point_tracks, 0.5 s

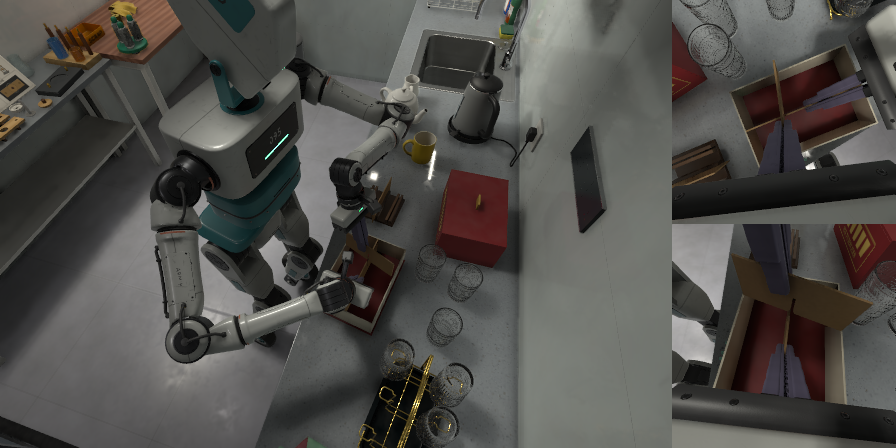R 64 162 1040, 28 1 96, 90 36 -26, 2. L 76 61 1019, 21 70 68, -65 62 -44, 2. Base. Camera 1000, -1 -58 -81
0: (347.0, 285.9, 0.925)
1: (353.7, 278.0, 1.043)
2: (360.8, 281.1, 1.038)
10: (354.8, 214.0, 0.937)
11: (359.7, 247.2, 1.014)
12: (364.5, 242.1, 1.024)
base: (0.000, 0.000, 0.000)

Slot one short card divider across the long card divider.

0: (347.9, 286.0, 0.923)
1: (354.9, 278.3, 1.041)
2: (361.2, 281.0, 1.036)
10: (354.2, 218.9, 0.951)
11: (359.8, 250.5, 1.030)
12: (363.9, 245.6, 1.039)
